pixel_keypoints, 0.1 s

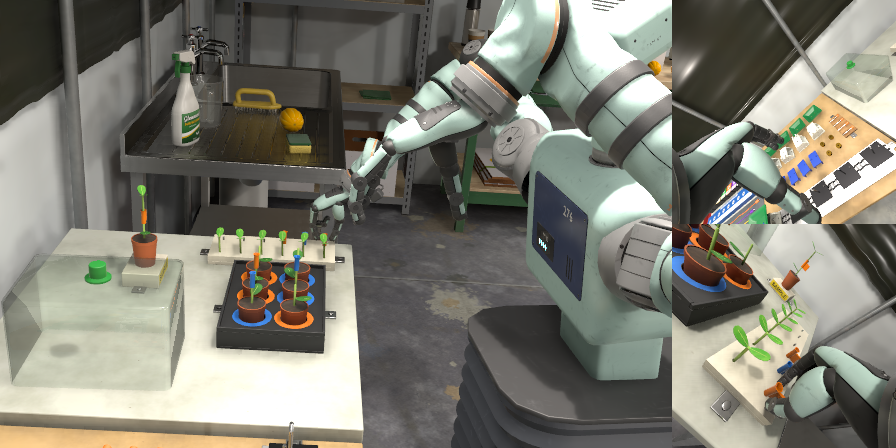R -24 25 1610, -7 92 40, -100 -6 -4, 9, tips 13 24 105, 13 54 105, 6 37 62. L 71 -13 724, -6 92 40, 99 1 14, 81, tips 13 10 103, 18 -89 104, 3 -90 105. Base. Camera 704, 7 -92 -40

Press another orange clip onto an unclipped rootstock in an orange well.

R491438500493516500482515500t500500499i500500500m500500500 L585295500 B500500500
